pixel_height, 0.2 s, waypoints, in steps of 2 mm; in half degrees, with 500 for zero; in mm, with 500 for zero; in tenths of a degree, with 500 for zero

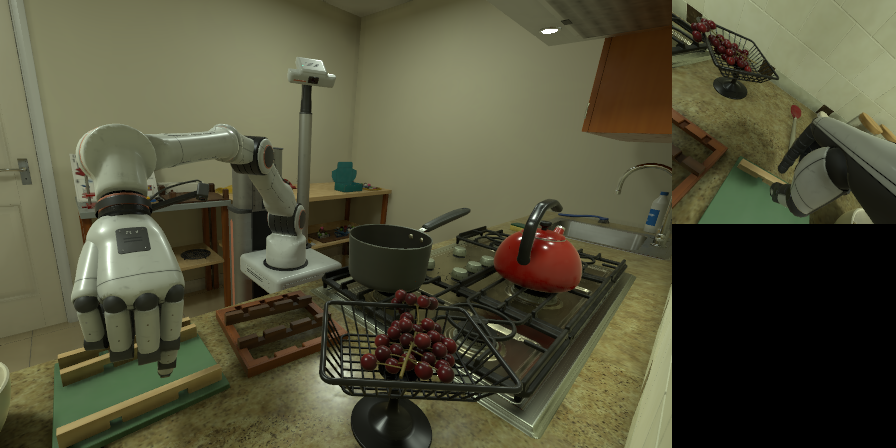R -222 302 372, 0 100 0, 58 0 -81, 7, tips 21 46 177, 22 87 178, 9 62 105, -14 58 94, -31 56 84. Base. Camera 1296, 2 26 96, 100 -6 0

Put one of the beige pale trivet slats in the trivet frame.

R149369491499499500501t500500500i500500500m500501499r500500499l501499500 B500500500
